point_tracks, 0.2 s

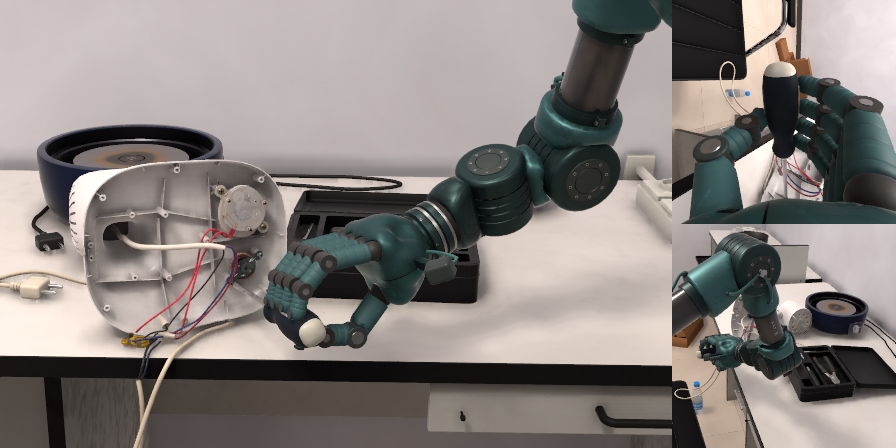R -36 89 1036, -82 51 -28, -41 -85 -33, 24, tips 0 -24 145, 35 18 146, 12 19 146, -12 18 146, -35 15 146. Camera 510, 2 -94 -33
0: (396.5, 251.4, 1.069)
1: (308.0, 332.3, 1.043)
2: (288.9, 295.5, 1.029)
3: (0.000, -0.024, 0.145)
4: (0.035, 0.018, 0.146)
5: (0.012, 0.019, 0.146)
6: (-0.012, 0.018, 0.146)
7: (-0.035, 0.015, 0.146)

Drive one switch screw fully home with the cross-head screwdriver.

0: (386.5, 234.5, 1.061)
1: (305.4, 323.3, 1.041)
2: (289.0, 301.7, 1.030)
3: (0.000, 0.004, 0.133)
4: (0.035, 0.007, 0.142)
5: (0.012, 0.005, 0.140)
6: (-0.012, 0.006, 0.143)
7: (-0.035, 0.005, 0.143)
